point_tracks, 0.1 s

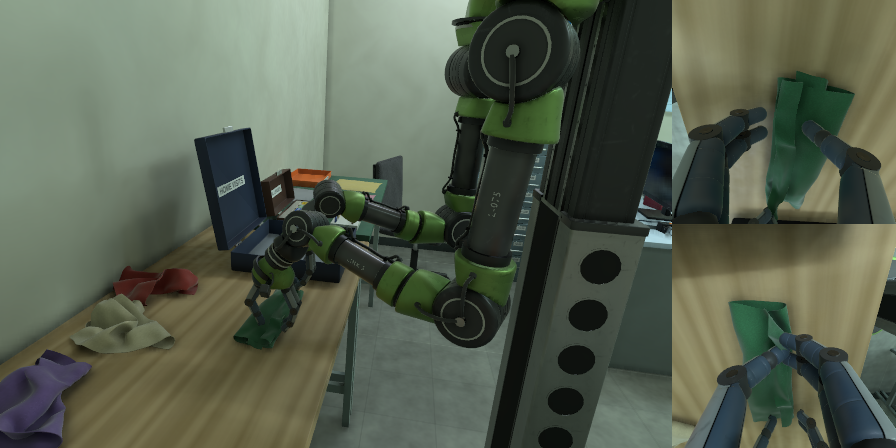R -98 147 1074, -5 96 27, 98 10 -16, 0, tips 0 -2 145, 12 4 147, -12 3 147. L -137 212 924, -4 94 34, -98 -9 15, 38, tips 0 29 146, 12 -27 147, -12 -25 147. Base. Camera 1356, 5 -95 -31
0: (297.9, 236.0, 1.041)
1: (292.8, 280.1, 1.076)
2: (300.4, 281.1, 1.072)
3: (0.000, -0.002, 0.145)
4: (0.012, 0.004, 0.147)
5: (-0.012, 0.003, 0.147)
10: (272.1, 270.4, 0.883)
11: (260.2, 317.7, 0.929)
12: (285.5, 321.1, 0.920)
13: (0.000, 0.029, 0.146)
14: (0.012, -0.027, 0.147)
15: (-0.012, -0.025, 0.147)
base: (0.000, 0.000, 0.000)

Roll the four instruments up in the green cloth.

0: (293.9, 229.3, 1.038)
1: (288.9, 273.8, 1.073)
2: (296.5, 274.7, 1.069)
3: (0.000, 0.027, 0.124)
4: (0.012, -0.022, 0.132)
5: (-0.012, -0.022, 0.132)
10: (271.0, 268.7, 0.879)
11: (257.6, 315.9, 0.926)
12: (286.5, 319.7, 0.916)
13: (0.000, 0.033, 0.146)
14: (0.012, -0.031, 0.147)
15: (-0.012, -0.030, 0.146)
